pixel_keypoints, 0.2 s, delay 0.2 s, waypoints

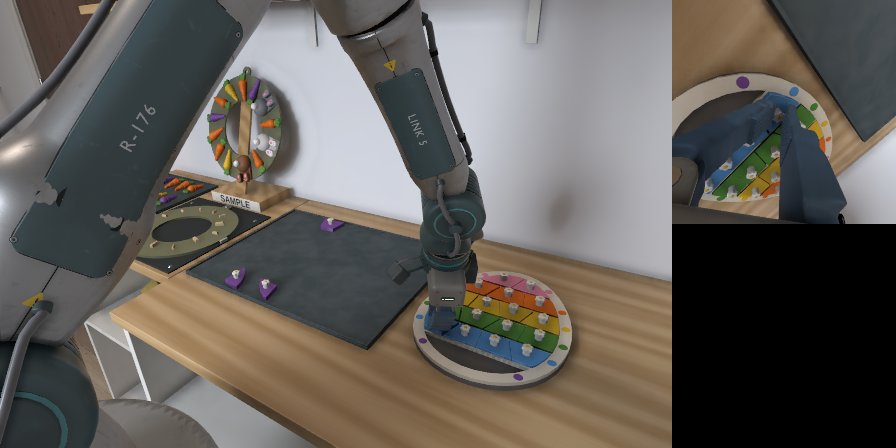R 168 145 744, 10 70 71, 8 -72 69, 13. Base. Camera 496, -7 -90 -43

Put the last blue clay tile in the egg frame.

R605567498602648498600618502 B500499500
